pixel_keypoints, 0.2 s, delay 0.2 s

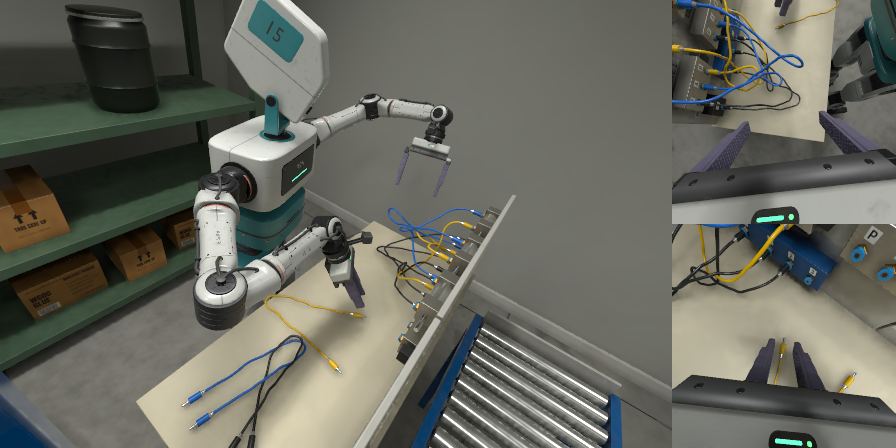R 68 212 881, 35 78 52, -10 58 -81, 34. L 292 -132 1115, -28 93 22, -91 -33 23, 128. Base. Camera 764, 14 -80 -59

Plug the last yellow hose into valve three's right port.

R506579534521614522519631531 L590396500 B500500500
